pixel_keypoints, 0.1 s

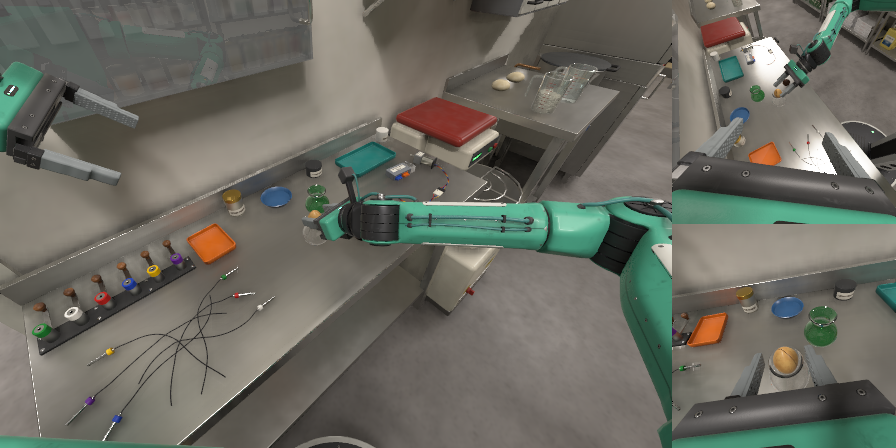R -44 -22 669, -60 -8 80, 71 -50 49, 56. L -313 -113 403, 71 26 65, 17 83 -53, 110. Camera 549, 0 -71 -71

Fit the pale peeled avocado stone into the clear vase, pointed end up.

R522486447 L160313498272432499294340498
